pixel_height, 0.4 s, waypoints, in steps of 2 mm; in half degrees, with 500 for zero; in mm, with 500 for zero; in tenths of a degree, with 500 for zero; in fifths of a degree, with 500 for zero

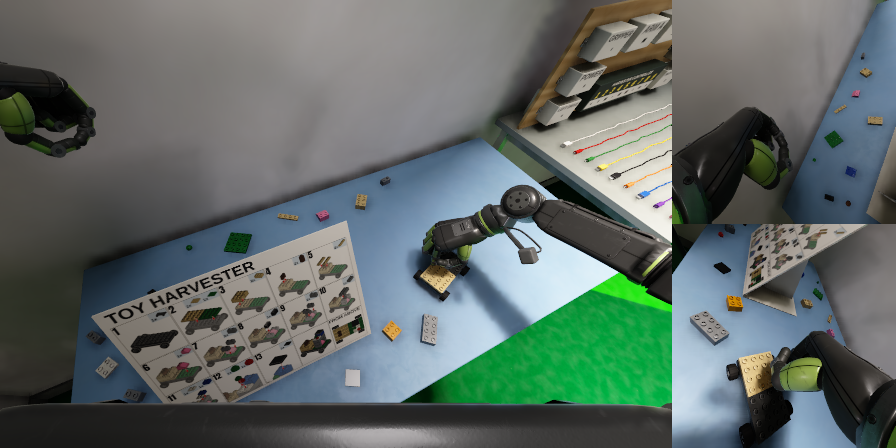R 257 590 315, -1 100 -3, -100 -1 2, 0, tips 37 62 87, 16 60 128, 5 47 91, -11 45 92, -28 48 89. L -358 243 308, 1 100 -1, -17 -1 -98, 0, tips 17 -40 106, 19 -51 107, 6 -44 68, -10 -41 60, -22 -41 54. Base. Head 0 54. Camera 1416, 0 81 59, 100 0 0

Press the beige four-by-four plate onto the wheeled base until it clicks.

R439260412500500501500t485482493i501488496m501496484r501495474l505490470 L081147586t500499499i501501500m500500500r500500500l500500500 B500500500
